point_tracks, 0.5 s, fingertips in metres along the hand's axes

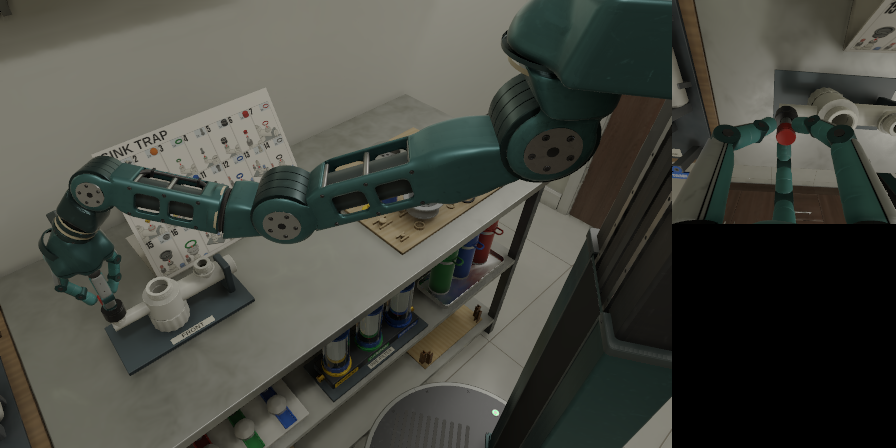R -403 123 806, -1 73 68, 97 -15 17, 23, tips 0 -19 154, 17 10 153, -17 10 153. Base. Camera 783, -2 -73 -68
0: (76.1, 245.6, 0.725)
1: (88.8, 296.5, 0.802)
2: (114.9, 292.2, 0.810)
3 thumb: (0.000, -0.019, 0.154)
4 index: (0.017, 0.010, 0.153)
5 middle: (-0.017, 0.010, 0.153)
base: (0.000, 0.000, 0.000)

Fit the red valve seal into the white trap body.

0: (74.8, 247.8, 0.728)
1: (48.5, 304.7, 0.796)
2: (150.8, 287.9, 0.824)
3 thumb: (0.000, -0.084, 0.152)
4 index: (0.073, 0.042, 0.153)
5 middle: (-0.073, 0.042, 0.153)
